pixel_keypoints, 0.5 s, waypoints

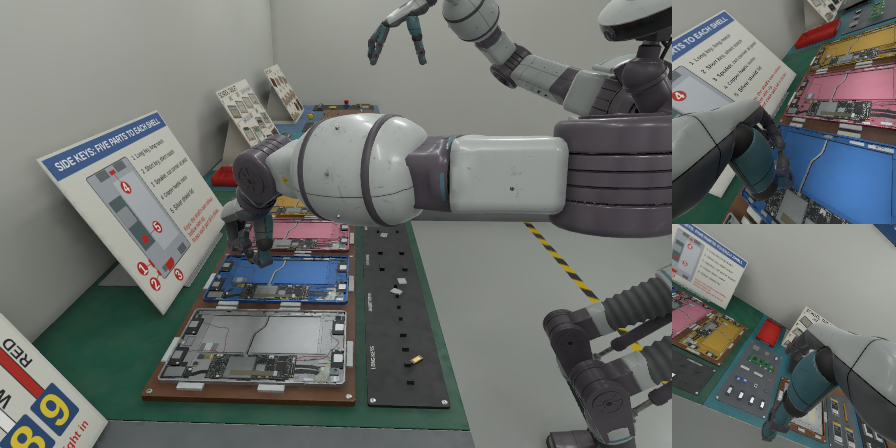R 182 -485 1291, 1 91 41, -100 -3 9, 119, tips 21 -14 152, 30 130 154, 6 130 155. L -163 72 851, 2 90 44, 70 30 -65, 5, tips 24 -39 133, 27 -74 136, 9 -55 81. Base. Camera 444, -1 -91 -41

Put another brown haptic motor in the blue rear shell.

R563186500584253500537253500 L391473502400561501398554501t500497498i500503499m500500500 B500500500
